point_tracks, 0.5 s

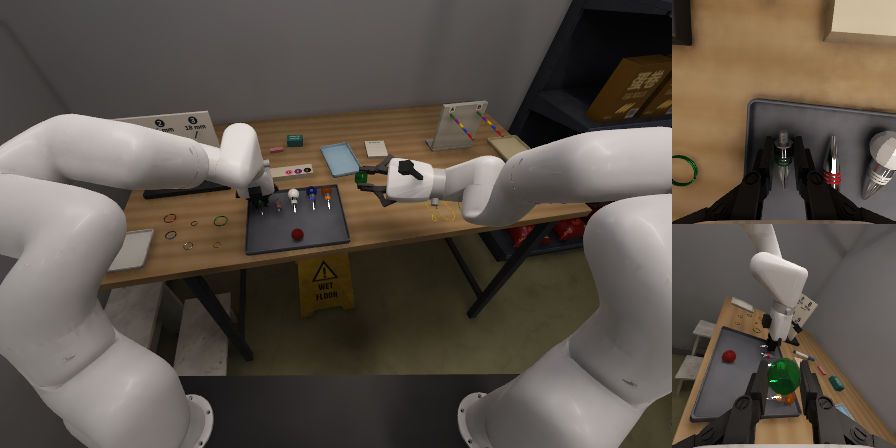R 80 -113 717, -98 -10 14, 13 -98 16, 33. L -234 -74 882, -7 45 89, 97 -19 17, 21. Camera 644, 0 -66 -75
0: (416.5, 181.8, 0.700)
1: (366.1, 188.0, 0.712)
2: (368.3, 167.7, 0.721)
10: (251.3, 175.5, 0.775)
11: (265.6, 197.8, 0.885)
12: (252.0, 200.2, 0.878)

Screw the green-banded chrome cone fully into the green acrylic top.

0: (416.5, 181.8, 0.700)
1: (366.8, 181.6, 0.715)
2: (367.7, 174.0, 0.718)
10: (249.3, 167.1, 0.754)
11: (260.6, 191.7, 0.862)
12: (253.8, 192.9, 0.859)
